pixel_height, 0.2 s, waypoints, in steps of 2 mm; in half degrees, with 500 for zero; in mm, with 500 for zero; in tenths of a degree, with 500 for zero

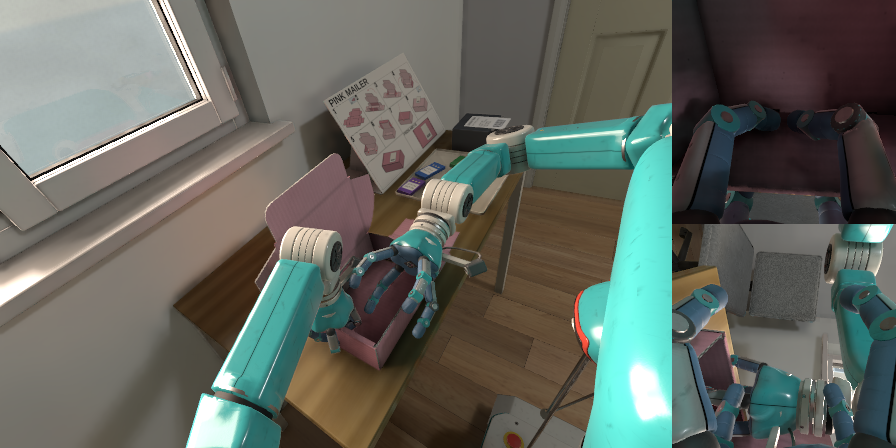R -3 392 289, -59 21 -78, -65 -69 31, 104, tips 0 -59 123, 59 0 123, 0 59 123, -59 0 123. L -106 506 323, -6 100 3, 99 6 14, 12, tips 0 13 119, 13 0 119, 0 -13 119, -12 0 119. Base. Camera 1273, -13 61 78, 98 20 0

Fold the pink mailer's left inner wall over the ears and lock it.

R387308440500500500501t500499499i501500500m500500500r500500500 L333335384500500500488t500488493i478501486m500521486r521501487
